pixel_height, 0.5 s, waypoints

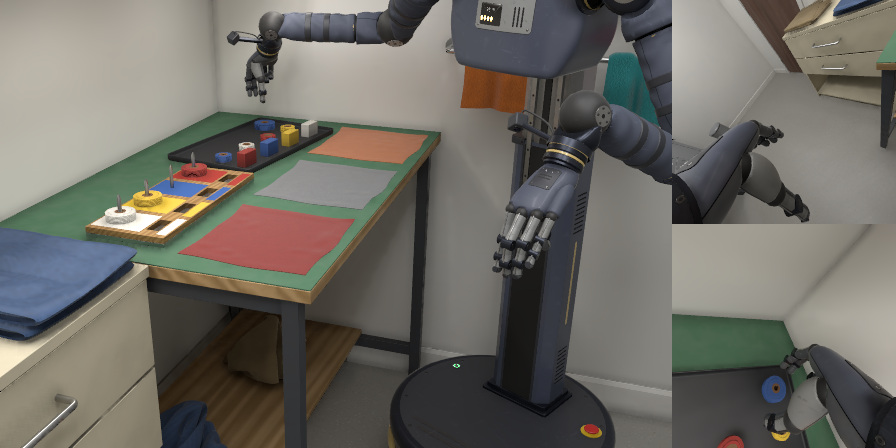R -212 486 2114, 1 100 -1, -40 1 92, 70, tips 15 4 125, 24 89 126, 6 89 125, -10 40 66, -22 40 60. L 280 483 1062, 0 100 0, 71 0 70, 96, tips 15 12 123, 21 -106 124, 4 -106 125, -13 -107 122, -28 -104 102. Base. Camera 596, 0 38 93, 100 0 0

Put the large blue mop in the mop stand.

R263105069501502500501t500500500i500500500m500500500r500500499l500500500 L523253114 B500500500
